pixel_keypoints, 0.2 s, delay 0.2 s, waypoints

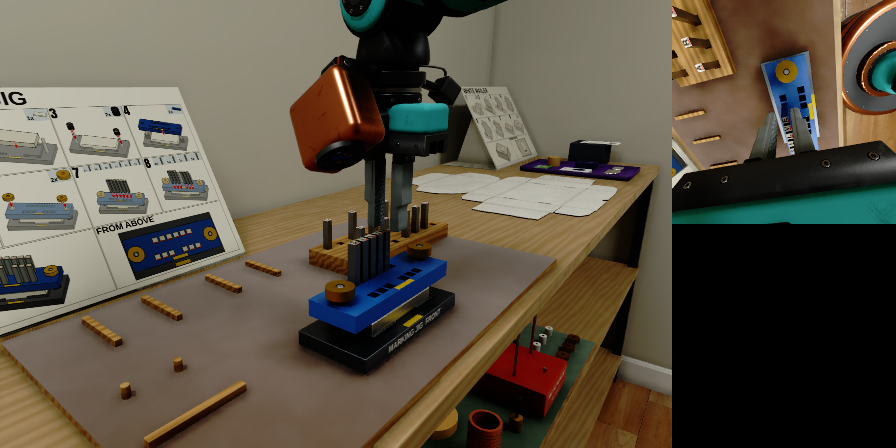R 56 -7 504, 1 96 28, 77 17 -62, 19. Camera 258, -1 -96 -28

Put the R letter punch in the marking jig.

R545283652530429639555434646
